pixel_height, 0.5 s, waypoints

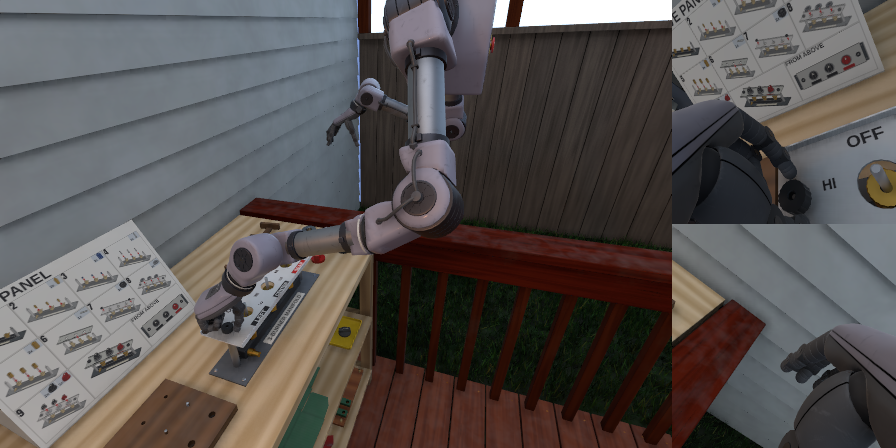R 11 400 1366, 0 100 0, -93 1 36, 96, tips 15 -12 123, 26 105 124, 5 106 125, -16 106 122, -40 102 103. L -264 554 549, 1 100 1, 100 -1 -4, 18, tips 15 -23 124, 22 -69 125, 5 -44 74, -11 -40 66, -27 -38 59. Base. Camera 686, -2 49 87, 100 4 0

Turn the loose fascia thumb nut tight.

R342142286t500500500 L226325132498371501501t500500500i500500500m500500500r500500500l500500500 B500500500
